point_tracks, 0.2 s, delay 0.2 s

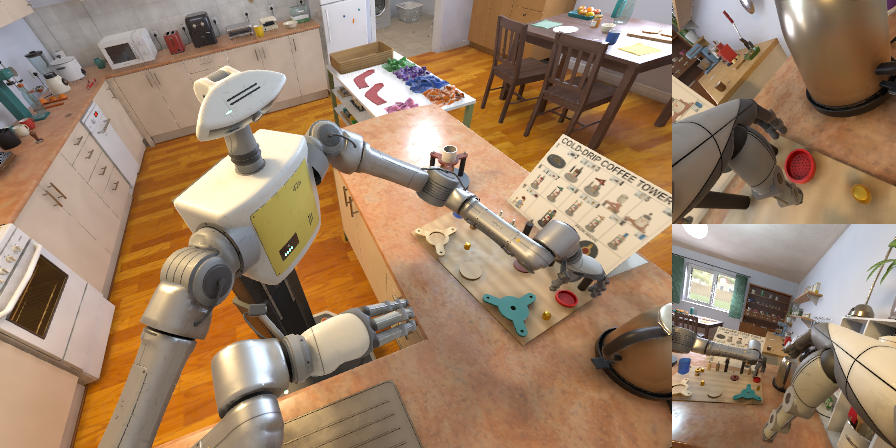R 67 171 542, 54 16 83, 78 -47 -42, 104, tips 9 -10 133, 25 112 135, 7 113 135, -11 113 131. L 687 191 892, 13 69 71, -98 -1 19, 83, tips 11 -1 134, 25 -101 136, 7 -101 135, -11 -43 72. Base. Camera 927, -13 -69 -71
0: (336.2, 328.4, 0.443)
1: (345.1, 331.8, 0.568)
2: (403.6, 307.6, 0.516)
3: (0.009, -0.010, 0.133)
4: (0.025, 0.112, 0.135)
5: (0.007, 0.113, 0.135)
6: (-0.011, 0.113, 0.131)
10: (591.8, 264.2, 0.807)
11: (552.9, 288.1, 0.902)
12: (593.2, 290.0, 0.882)
13: (0.011, -0.001, 0.134)
14: (0.025, -0.101, 0.136)
15: (0.007, -0.101, 0.135)
16: (-0.011, -0.043, 0.072)
base: (0.000, 0.000, 0.000)

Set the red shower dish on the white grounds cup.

0: (336.0, 328.4, 0.443)
1: (345.0, 331.7, 0.568)
2: (403.4, 307.5, 0.516)
10: (589.4, 267.7, 0.818)
11: (551.1, 290.9, 0.913)
12: (590.9, 292.8, 0.893)
14: (0.025, -0.100, 0.136)
16: (-0.011, -0.044, 0.072)
